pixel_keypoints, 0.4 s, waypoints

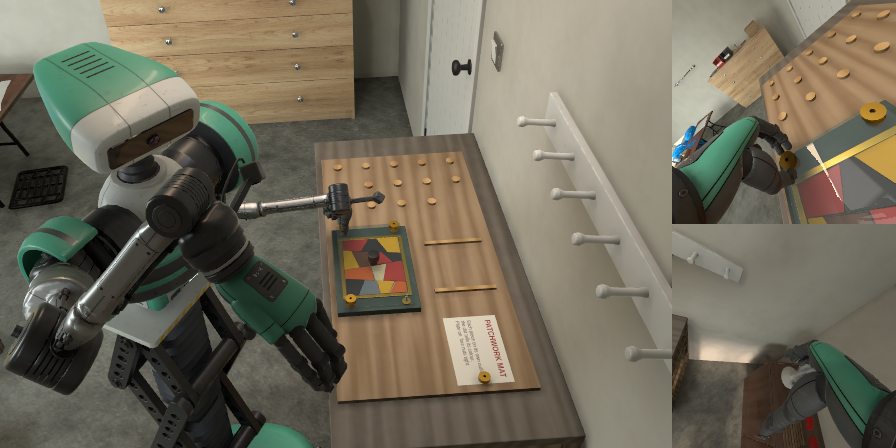R -50 144 790, 3 75 66, 89 28 -36, 96, tips 15 -12 123, 21 106 124, 4 106 125, -13 107 122, -28 104 102. L 21 5 1896, 4 72 69, 10 69 -72, 27, tips 14 -26 125, 24 -68 126, 7 -68 126, -10 -40 65, -22 -39 59. Base. Camera 1319, -4 -75 -66

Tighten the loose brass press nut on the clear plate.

R446575500 L506453499509510499506491499t500500500i500500500m500500500r500500501l500500501 B500500500
